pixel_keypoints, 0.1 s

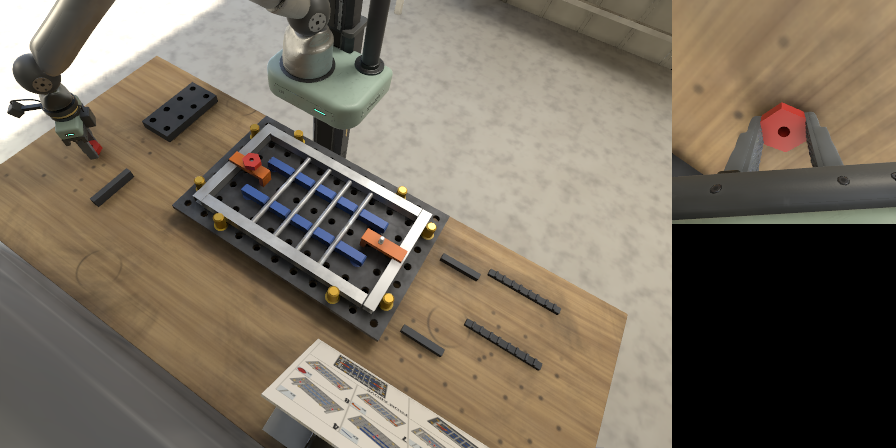R -616 -193 961, -7 49 87, -34 -83 44, 37. Base. Camera 807, 7 -49 -87

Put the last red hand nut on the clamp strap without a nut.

R230330496256393498255373494 B500500500
